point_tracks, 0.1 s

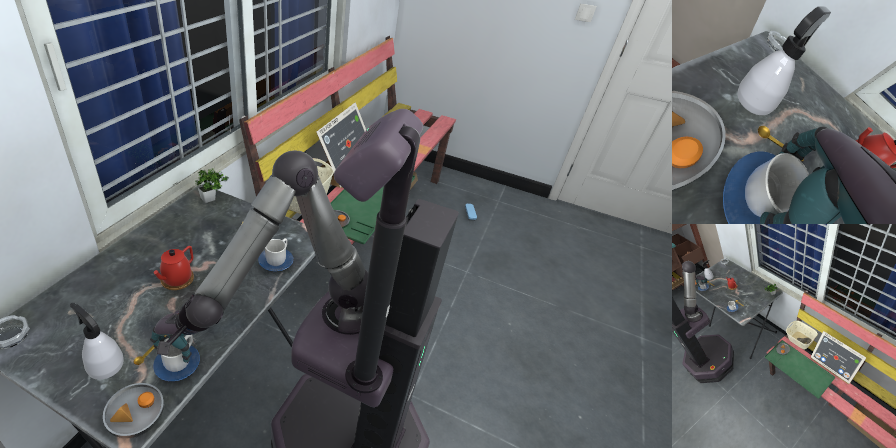R -400 315 1140, -6 78 62, -88 -33 33, 59, tips 15 9 124, 24 82 125, 6 83 126, -10 43 56, -22 42 50. Base. Camera 1771, 7 -78 -62
0: (164.9, 318.4, 1.066)
1: (185.2, 357.1, 1.127)
2: (160.9, 343.7, 1.153)
3: (0.015, 0.009, 0.124)
4: (0.024, 0.082, 0.125)
5: (0.006, 0.083, 0.126)
6: (-0.010, 0.043, 0.056)
7: (-0.022, 0.042, 0.050)
base: (0.000, 0.000, 0.000)

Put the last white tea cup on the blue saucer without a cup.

0: (165.0, 318.5, 1.066)
1: (182.9, 355.9, 1.130)
2: (163.2, 344.9, 1.151)
3: (0.015, 0.017, 0.124)
4: (0.023, 0.078, 0.125)
5: (0.006, 0.079, 0.125)
6: (-0.010, 0.044, 0.055)
7: (-0.021, 0.041, 0.051)
